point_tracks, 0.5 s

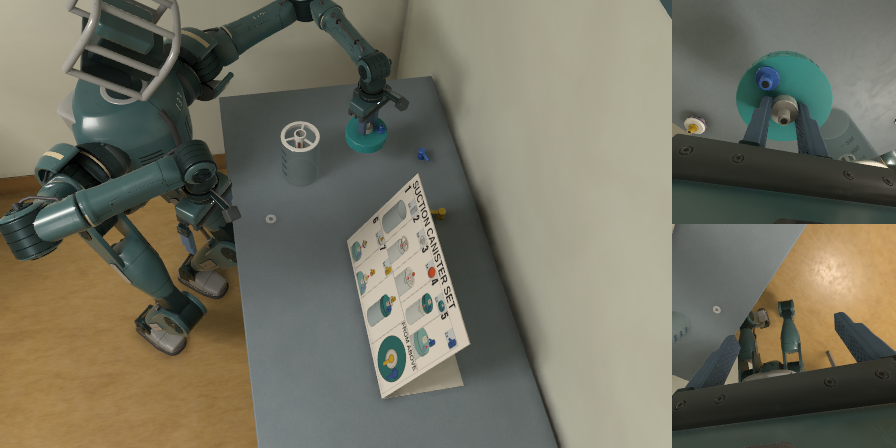R -252 4 1354, -4 54 84, -50 72 -48, 110. L 80 -254 1760, -5 53 85, -67 61 -42, 28. Base. Camera 1502, 4 -54 -84
0: (200.9, 190.2, 1.253)
1: (227.3, 201.9, 1.386)
2: (188.8, 249.0, 1.323)
10: (370.2, 93.0, 1.659)
11: (359.9, 130.2, 1.750)
12: (372.1, 120.0, 1.770)
base: (0.000, 0.000, 0.000)

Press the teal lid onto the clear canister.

0: (200.8, 190.3, 1.253)
1: (227.2, 201.9, 1.386)
2: (188.7, 249.1, 1.323)
10: (340.2, 86.0, 1.584)
11: (333.7, 119.9, 1.685)
12: (341.8, 119.8, 1.686)
